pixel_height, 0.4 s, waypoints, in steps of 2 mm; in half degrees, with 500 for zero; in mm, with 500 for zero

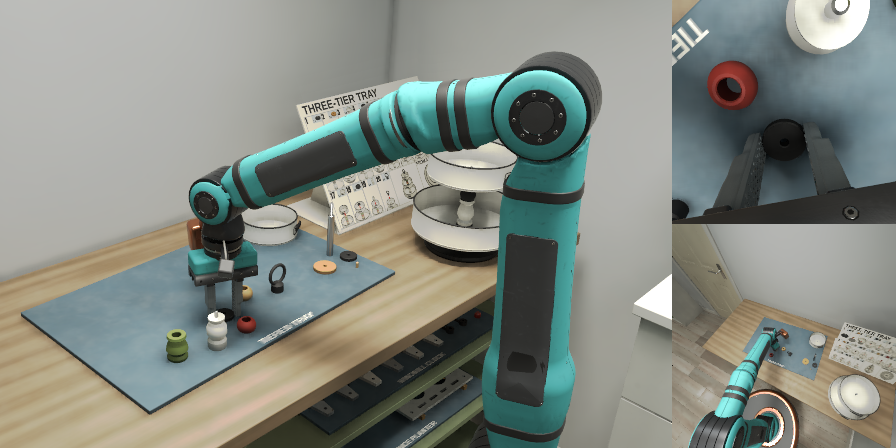R -169 723 1128, 0 100 0, -91 0 -42, 34. Camera 1497, 2 43 90, 100 -4 0

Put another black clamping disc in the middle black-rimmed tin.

R233279414500500500467
